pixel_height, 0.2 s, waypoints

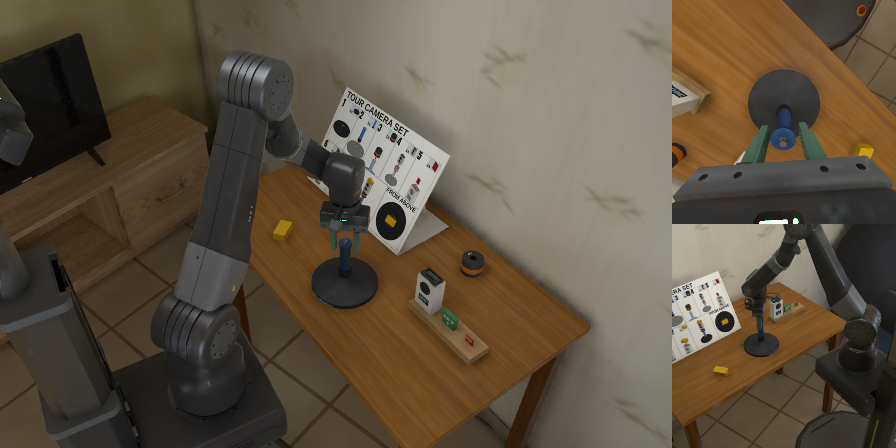R 22 1034 1047, 1 100 0, -98 1 18, 42. Base. Camera 1165, 0 68 74, 100 0 0

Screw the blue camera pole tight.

R344246131500446500500 B500500500
